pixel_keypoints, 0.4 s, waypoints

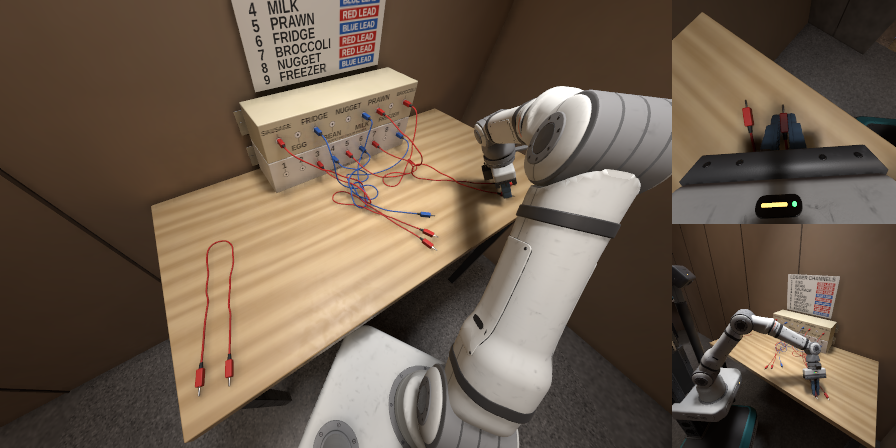R 518 -97 681, 55 63 55, -27 76 -60, 11. Base. Head 26 52. Camera 491, 0 -62 -78

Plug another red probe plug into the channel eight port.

R676354345674401387679407394 B500500500 E500500
